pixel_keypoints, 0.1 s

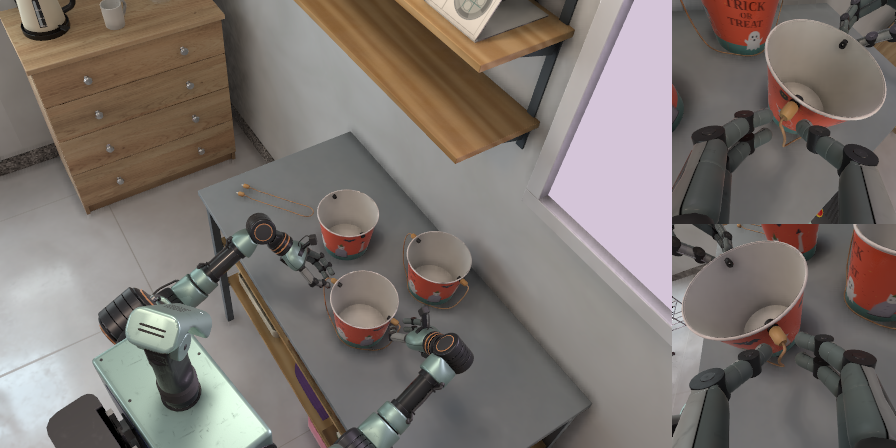R 168 267 1655, -41 -10 90, 90 -17 39, 23, tips 0 -21 146, 12 19 146, -12 19 146. L -27 147 1742, 71 58 40, -7 63 -78, 23, tips 0 21 146, 12 -19 146, -12 -20 147. Base. Camera 1576, 4 -63 -77

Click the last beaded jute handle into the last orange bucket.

R591673492557659492575652494t500499500i500502500m500502500 L453538497485585495487566499t500501500i500498500m500499500 B500500500
